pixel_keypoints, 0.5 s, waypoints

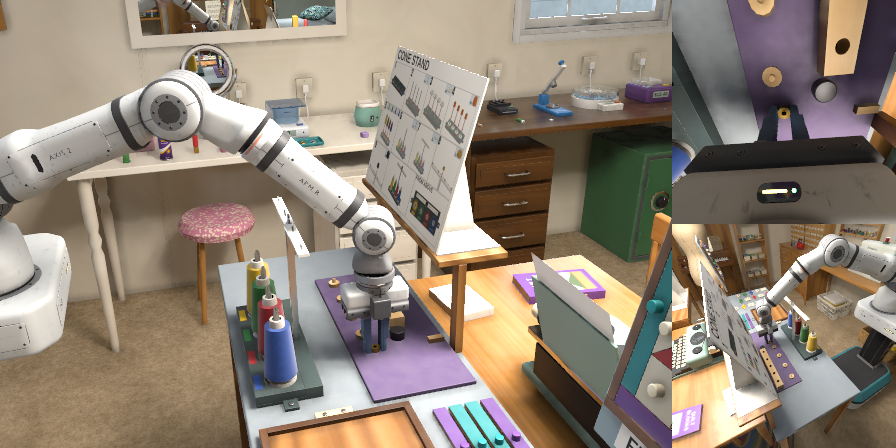R 70 216 1156, 3 92 39, 97 -12 22, 17. Camera 671, -3 -92 -39

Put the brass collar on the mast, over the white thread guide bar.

R533559494525651494542647493
